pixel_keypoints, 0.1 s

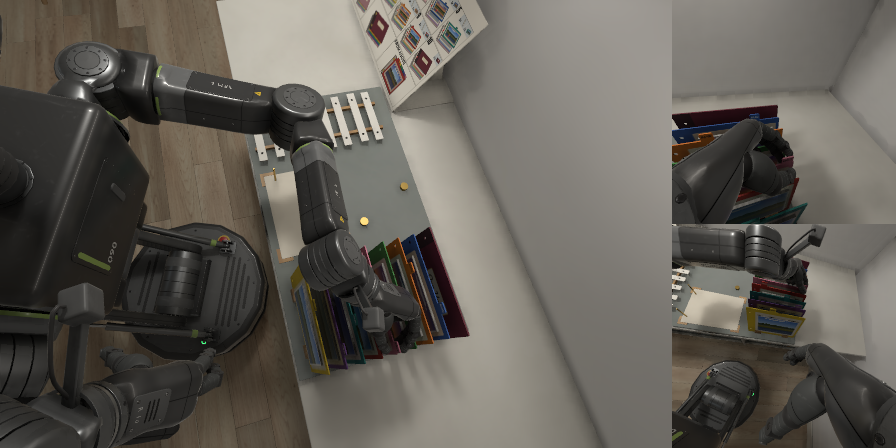R -221 170 439, -49 3 87, 85 25 47, 96, tips 15 -12 123, 23 106 124, 6 106 125, -10 40 66, -22 39 60. L 100 208 594, 1 87 49, -94 18 -29, 14, tips 15 -33 124, 24 -61 126, 6 -61 126, -10 -40 66, -21 -39 59. Base. Camera 1592, 9 -32 -94

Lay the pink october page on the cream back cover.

R332755500274692500373702500t500500500m500500500r500500501l501500500 L561597500550681501564674499t500498500i500503500m501503500r500500500l500500500 B500500500
